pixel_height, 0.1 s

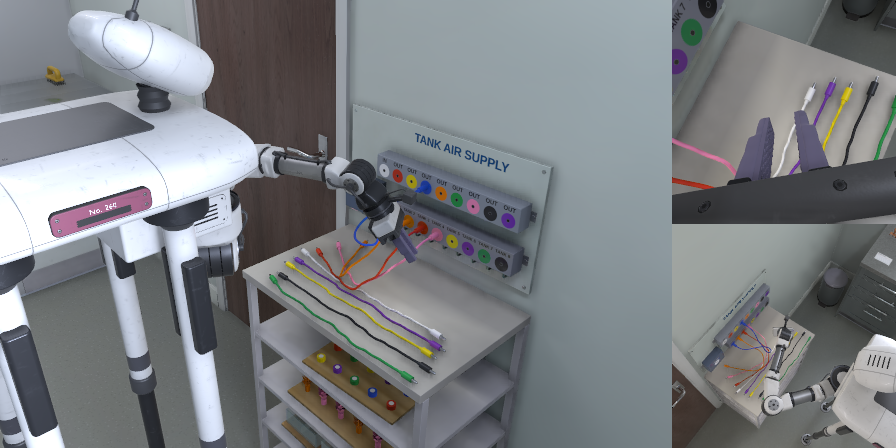R 173 727 1215, 56 82 -11, -20 1 -98, 22. Base. Camera 924, 0 47 88, 100 0 0

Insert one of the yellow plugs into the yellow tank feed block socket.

R414271165501519503500 B500500500
